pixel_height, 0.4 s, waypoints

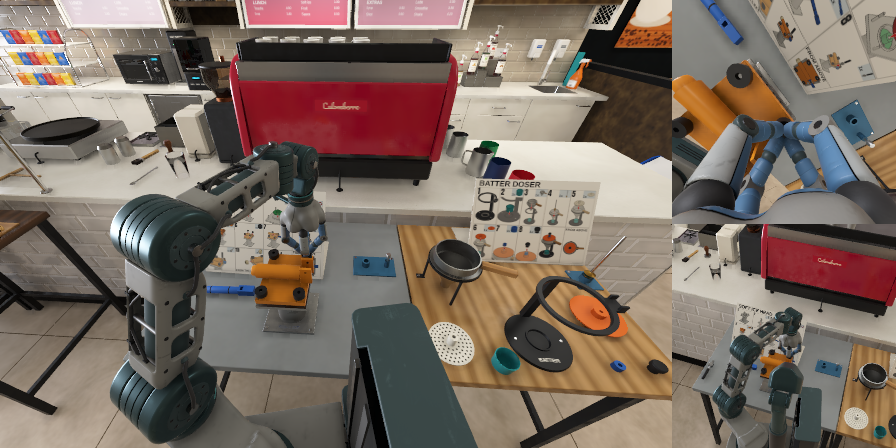R -83 505 510, 0 100 1, 100 0 9, 6, tips 0 -13 156, 12 0 156, 0 12 156, -12 0 156. Base. Head -98 39. Camera 722, 0 64 77, 100 0 0

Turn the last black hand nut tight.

R305247217499400500496t500501499i499500499m500498499r501500499 B500500500
